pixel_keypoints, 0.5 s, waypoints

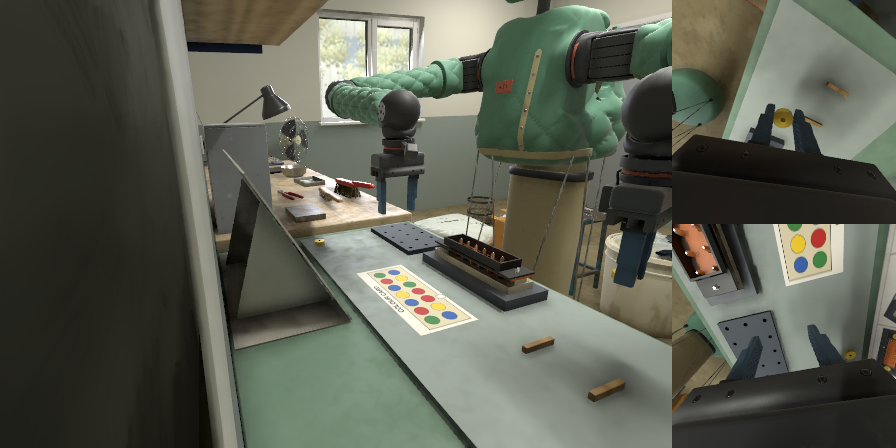R 139 -40 794, 3 95 30, -93 14 -33, 64. L 390 64 458, 3 95 30, -81 20 -55, 26. Base. Camera 1193, -3 -95 -30

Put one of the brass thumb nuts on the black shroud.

R560394500 L705407737691518739698514704 B500500500
